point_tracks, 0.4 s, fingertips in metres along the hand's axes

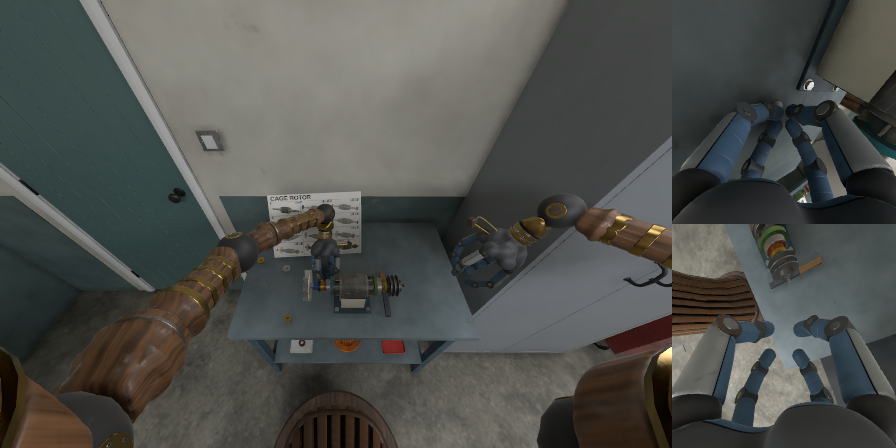R 397 146 701, -42 62 66, 85 3 52, 46, tips 0 -33 179, 32 0 178, 0 33 179, -33 0 179. L -48 234 978, -1 99 16, 89 8 -44, 14, tips 0 17 179, 14 1 178, 0 -17 179, -16 0 179. Base. Head 0 46. Camera 895, 0 -69 -72
0: (496.3, 248.6, 0.622)
1: (455.9, 270.5, 0.684)
2: (467.7, 268.8, 0.718)
3 thumb: (0.000, -0.033, 0.179)
4 index: (0.032, 0.000, 0.178)
5 middle: (0.000, 0.033, 0.179)
6 ring: (-0.033, 0.000, 0.179)
10: (324.1, 250.0, 0.958)
11: (327.4, 277.3, 0.970)
12: (320.6, 275.9, 0.985)
13 thumb: (0.000, 0.017, 0.179)
14 index: (0.014, 0.001, 0.178)
15 middle: (0.000, -0.017, 0.179)
16 ring: (-0.016, 0.000, 0.179)
base: (0.000, 0.000, 0.000)
head: (-0.002, 0.804)

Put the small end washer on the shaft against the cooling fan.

0: (496.3, 248.5, 0.622)
1: (455.9, 270.4, 0.684)
2: (467.7, 268.8, 0.718)
3 thumb: (0.000, -0.033, 0.178)
5 middle: (0.000, 0.033, 0.178)
6 ring: (-0.033, 0.000, 0.178)
10: (324.3, 245.4, 0.976)
11: (327.5, 272.2, 0.989)
12: (320.8, 270.8, 1.004)
14 index: (0.021, -0.001, 0.181)
15 middle: (0.000, -0.016, 0.179)
head: (-0.004, 0.807)
